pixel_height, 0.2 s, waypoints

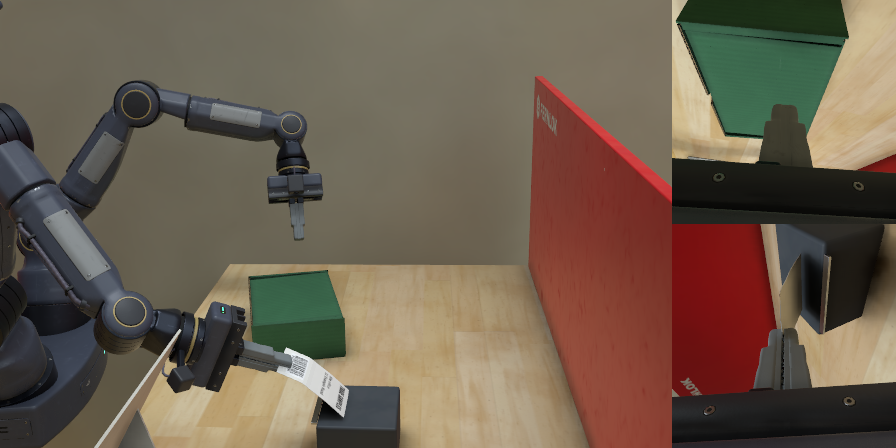R -95 503 1002, 89 40 21, -42 91 5, 0. L -94 482 1533, 6 86 -50, 99 0 13, 0. Base. Camera 649, -1 29 96, 100 4 0

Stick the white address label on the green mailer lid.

R276342159500497499501 L298233166 B500500500
